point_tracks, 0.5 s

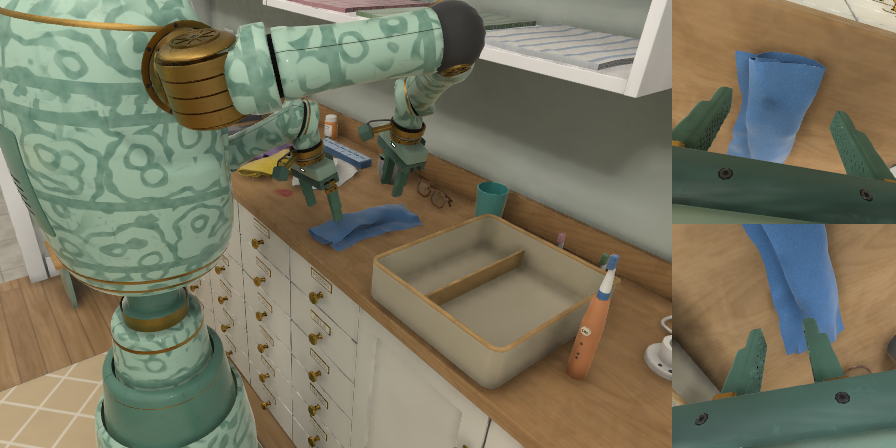R 119 -84 1105, -14 73 67, -45 -65 62, 35. L -27 -36 1125, 22 81 55, -58 -34 74, 90. Base. Camera 600, 3 -87 -49
0: (403.7, 135.8, 1.025)
1: (397.6, 191.4, 1.088)
2: (384.3, 175.8, 1.122)
10: (309.0, 157.8, 1.060)
11: (308.8, 198.7, 1.166)
12: (337.6, 214.8, 1.084)
base: (0.000, 0.000, 0.000)

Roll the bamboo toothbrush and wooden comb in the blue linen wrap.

0: (422.4, 152.4, 0.985)
1: (408.0, 202.4, 1.068)
2: (394.9, 177.2, 1.097)
10: (342.6, 153.7, 1.096)
11: (330.9, 195.4, 1.196)
12: (360.5, 213.0, 1.117)
